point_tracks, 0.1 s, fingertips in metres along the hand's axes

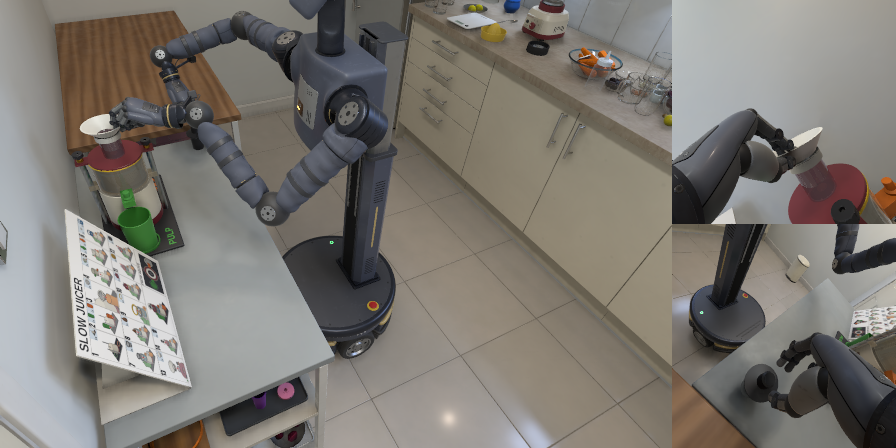R -537 -394 1598, -4 72 70, 66 54 -52, 36, tips 15 21 124, 24 73 126, 6 72 125, -10 40 66, -21 39 59. L -577 -262 1155, -80 44 40, 59 50 63, 0, tips 17 -37 124, 26 -48 125, 7 -52 124, -10 -43 56, -22 -42 51. Base. Camera 1718, 4 -72 -69
0: (182.8, 85.9, 1.515)
1: (185.9, 113.2, 1.613)
2: (193.2, 119.6, 1.584)
3 thumb: (0.015, 0.021, 0.124)
4 index: (0.024, 0.073, 0.126)
5 middle: (0.006, 0.072, 0.125)
6 ring: (-0.010, 0.040, 0.066)
7 little: (-0.021, 0.039, 0.059)
10: (147.0, 99.7, 1.107)
11: (122.2, 127.1, 1.162)
12: (115.4, 122.2, 1.149)
13 thumb: (0.017, -0.037, 0.124)
14 index: (0.026, -0.048, 0.125)
15 middle: (0.007, -0.052, 0.124)
16 ring: (-0.010, -0.043, 0.056)
17 little: (-0.022, -0.042, 0.051)
base: (0.000, 0.000, 0.000)

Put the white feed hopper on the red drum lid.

0: (182.8, 85.8, 1.515)
1: (185.9, 113.2, 1.613)
2: (193.2, 119.4, 1.584)
3 thumb: (0.015, 0.021, 0.125)
4 index: (0.024, 0.072, 0.125)
6 ring: (-0.010, 0.040, 0.065)
7 little: (-0.022, 0.040, 0.059)
10: (146.0, 99.8, 1.106)
11: (122.3, 127.9, 1.163)
12: (115.4, 123.2, 1.150)
13 thumb: (0.013, -0.064, 0.112)
14 index: (0.020, -0.036, 0.119)
15 middle: (0.005, -0.041, 0.118)
17 little: (-0.021, -0.042, 0.051)
